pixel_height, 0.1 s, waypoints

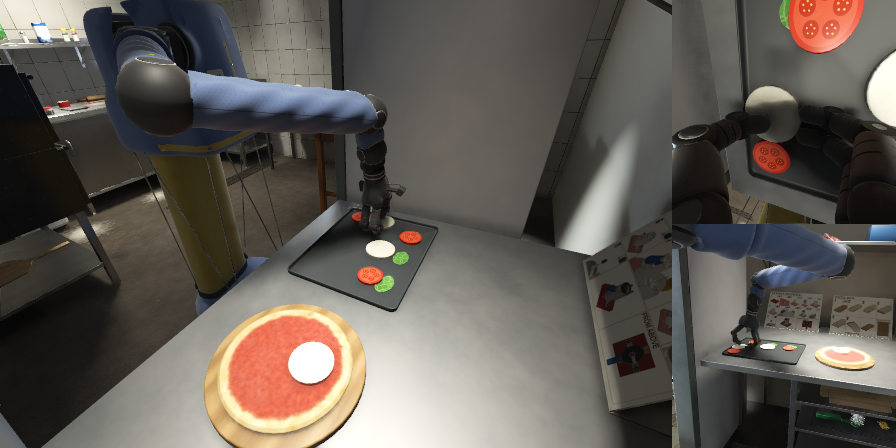R 118 498 823, 14 96 22, -48 26 -84, 31, tips 0 -27 159, 15 26 160, -15 26 160. Base. Camera 516, -2 52 86, 100 4 0

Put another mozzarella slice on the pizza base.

R379216035508500496498t500500500i500499500m500499500 B500500500
